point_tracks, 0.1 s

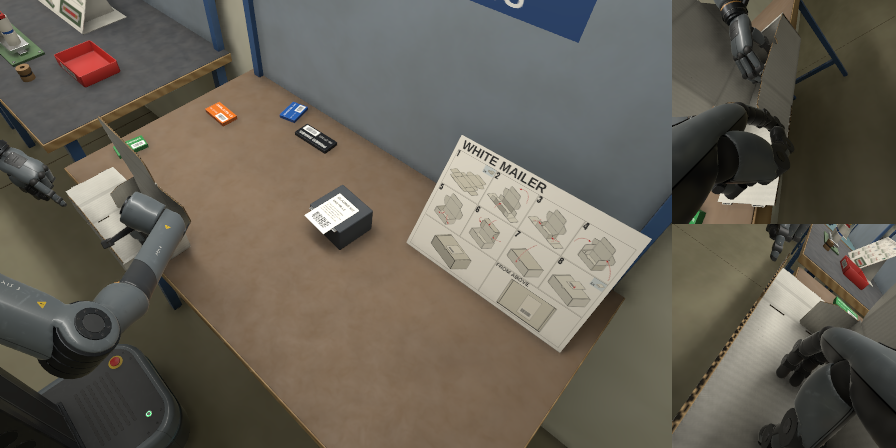R -483 39 1168, 1 62 78, -60 -62 50, 53, tips 17 10 123, 26 78 124, 6 80 124, -16 81 121. L -771 -76 1231, 9 57 82, -96 -18 23, 0, tips 35 -77 95, 30 -110 121, 6 -40 65, -13 -37 60. Base. Camera 1811, 0 -63 -78
0: (126.3, 207.7, 1.074)
1: (149.3, 247.9, 1.150)
2: (137.8, 229.4, 1.187)
3: (0.017, 0.010, 0.123)
4: (0.026, 0.078, 0.124)
5: (0.006, 0.080, 0.124)
6: (-0.016, 0.081, 0.121)
10: (15.1, 164.0, 1.132)
11: (41.5, 193.7, 1.233)
12: (47.6, 195.0, 1.228)
13: (0.035, -0.077, 0.095)
14: (0.030, -0.110, 0.121)
15: (0.006, -0.040, 0.065)
16: (-0.013, -0.037, 0.060)
base: (0.000, 0.000, 0.000)

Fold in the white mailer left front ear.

0: (128.8, 212.5, 1.082)
1: (150.9, 251.6, 1.160)
2: (139.6, 233.5, 1.194)
3: (0.017, 0.014, 0.124)
4: (0.026, 0.080, 0.125)
5: (0.006, 0.081, 0.124)
6: (-0.016, 0.082, 0.121)
10: (26.0, 165.3, 1.128)
11: (50.7, 195.3, 1.228)
12: (56.9, 196.8, 1.223)
